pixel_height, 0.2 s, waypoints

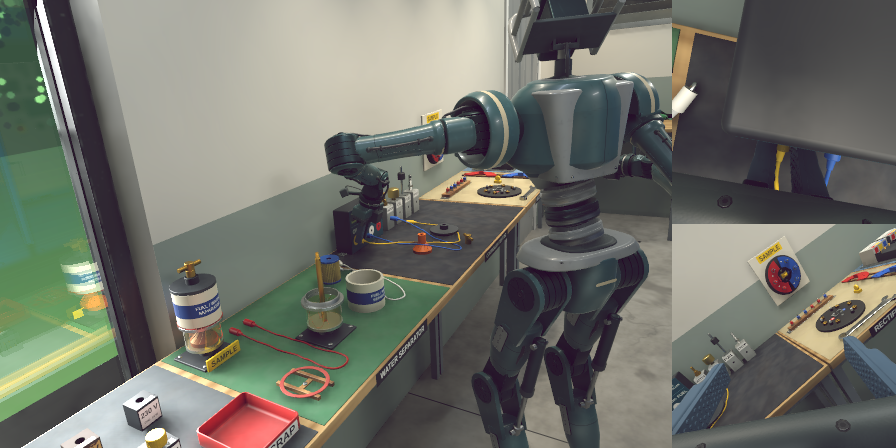R 766 379 1566, -58 7 81, 78 34 52, 110. L 28 519 1442, -27 94 19, 57 0 82, 14. Base. Camera 567, -3 31 95, 100 10 0

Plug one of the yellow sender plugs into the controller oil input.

R583163188 L360237048500500500519
